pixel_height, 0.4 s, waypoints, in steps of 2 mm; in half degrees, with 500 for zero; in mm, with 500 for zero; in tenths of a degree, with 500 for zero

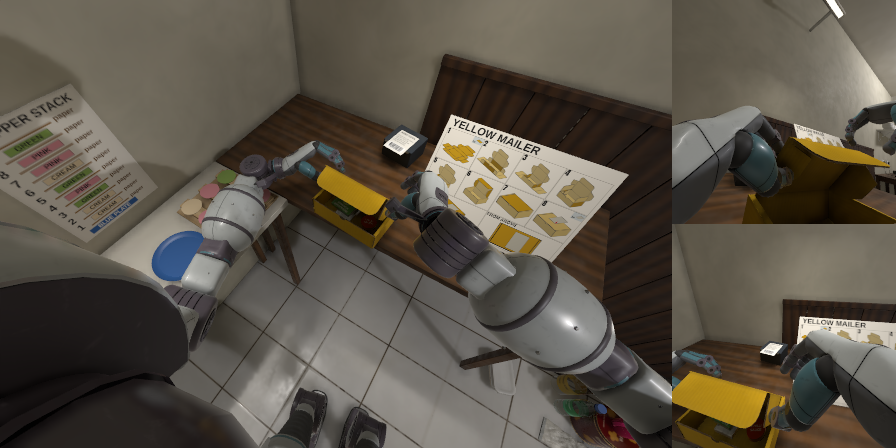R 156 514 405, -32 83 46, 58 -21 78, 61, tips 21 17 153, 30 98 155, 6 99 154. L 9 588 570, 90 35 -26, -44 70 -56, 1, tips 21 -41 152, 29 -64 153, 5 -61 153. Base. Camera 1521, 0 84 54, 100 0 0

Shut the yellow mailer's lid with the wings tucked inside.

R387189505461501494501t500499500i500500500m500500500 L338171465500500500499t496489496i500510496m501507496 B500500500
